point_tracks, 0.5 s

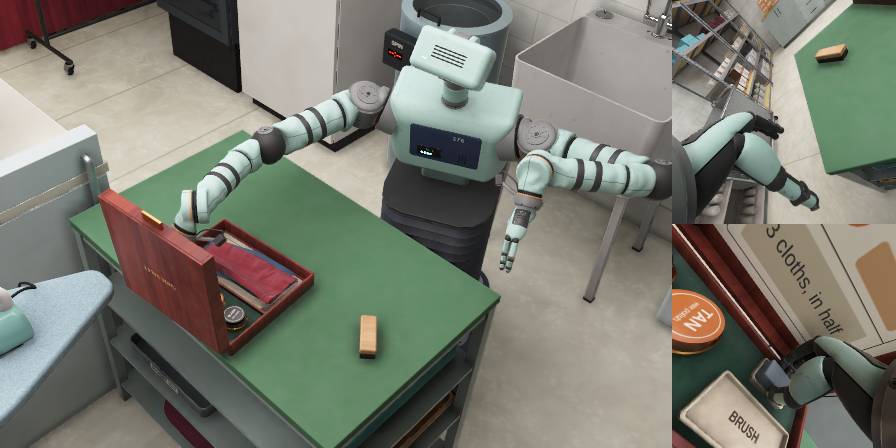R -384 139 1689, -13 68 72, -61 52 -60, 22, tips 13 22 104, 18 57 105, 4 57 105. L 399 66 1686, -3 74 68, 34 -63 70, 81, tips 13 11 103, 18 -89 104, 3 -90 105. Base. Camera 2100, 4 -74 -67
0: (167.4, 248.8, 1.603)
1: (176.2, 277.7, 1.702)
2: (162.5, 288.0, 1.677)
3: (0.013, 0.022, 0.104)
4: (0.018, 0.057, 0.105)
5: (0.004, 0.057, 0.105)
10: (517.9, 212.8, 1.605)
11: (511.1, 237.5, 1.721)
12: (503.5, 266.0, 1.651)
13: (0.013, 0.011, 0.103)
14: (0.018, -0.089, 0.104)
15: (0.003, -0.090, 0.105)
base: (0.000, 0.000, 0.000)

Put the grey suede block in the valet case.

0: (166.8, 246.4, 1.599)
1: (176.6, 274.8, 1.699)
2: (160.9, 286.6, 1.671)
3: (0.013, 0.019, 0.104)
4: (0.018, 0.059, 0.105)
5: (0.004, 0.061, 0.105)
10: (517.9, 212.8, 1.605)
11: (511.0, 237.6, 1.721)
12: (503.5, 266.0, 1.651)
13: (0.013, 0.010, 0.103)
